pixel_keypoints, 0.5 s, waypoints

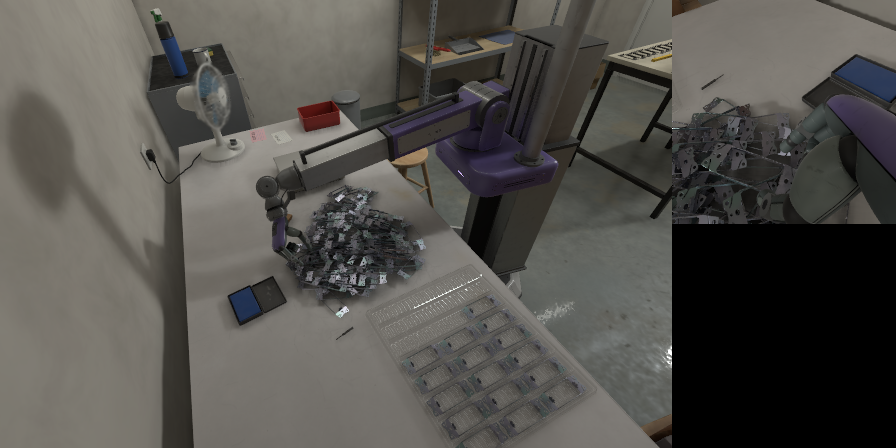R -97 94 1036, 73 59 34, -42 78 -46, 24, tips 15 18 122, 15 77 123, 6 37 87, -8 32 78, -18 32 71. Base. Camera 819, -9 -73 -68

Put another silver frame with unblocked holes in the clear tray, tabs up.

R440517516475541517467562514t500500500i500500500m500500500r500500499l500500501 B500500500
